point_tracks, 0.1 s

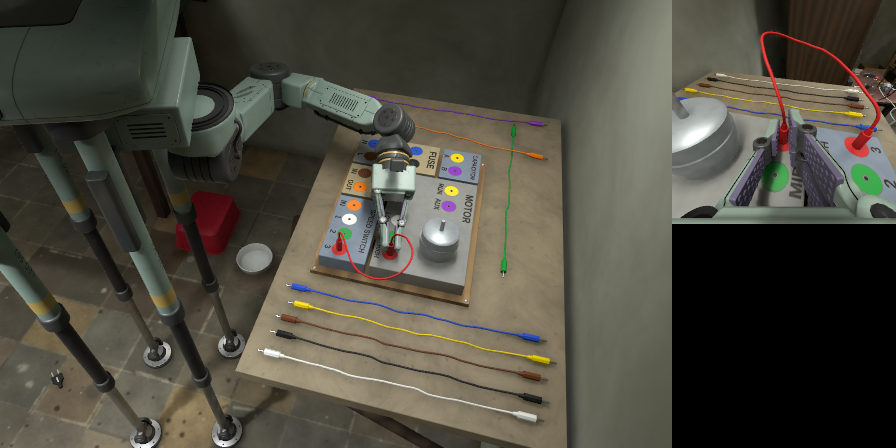R 104 33 988, -6 95 -30, -100 -5 2, 10. Base. Camera 845, 0 -65 -76
0: (391.9, 181.4, 1.024)
1: (398.3, 240.7, 0.988)
2: (382.1, 239.8, 0.989)
base: (0.000, 0.000, 0.000)

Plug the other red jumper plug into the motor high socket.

0: (391.7, 181.3, 1.024)
1: (400.9, 241.0, 0.988)
2: (379.4, 239.9, 0.989)
